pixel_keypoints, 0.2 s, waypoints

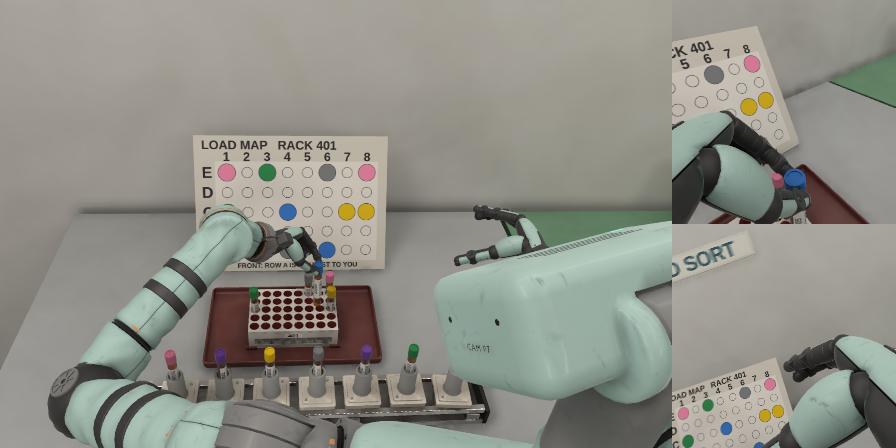R 189 15 784, -84 -2 55, 42 -67 62, 81, tips 13 -10 103, 18 89 104, 3 90 105. L -34 74 984, 59 70 41, -19 61 -77, 4, tips 12 -29 105, 13 -52 105, 5 -38 53. Camera 883, 5 -78 -62

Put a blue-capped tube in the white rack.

L431507525472583526475572521t500491497i501508498m500500500
